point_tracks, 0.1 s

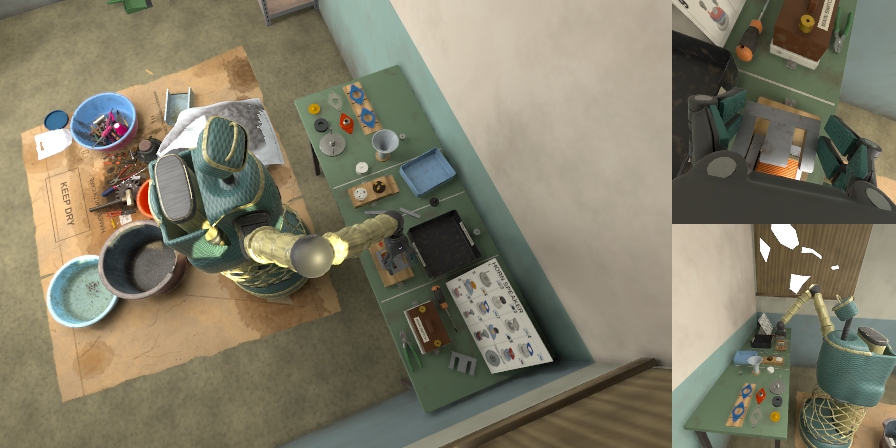R 264 165 1555, 25 75 61, -91 40 -11, 97. Base. Camera 1648, -3 -31 -95
0: (395.7, 242.4, 1.482)
1: (413.3, 258.0, 1.561)
2: (387.4, 269.9, 1.548)
base: (0.000, 0.000, 0.000)

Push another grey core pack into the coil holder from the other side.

0: (395.5, 247.9, 1.487)
1: (411.1, 264.6, 1.564)
2: (388.0, 274.1, 1.554)
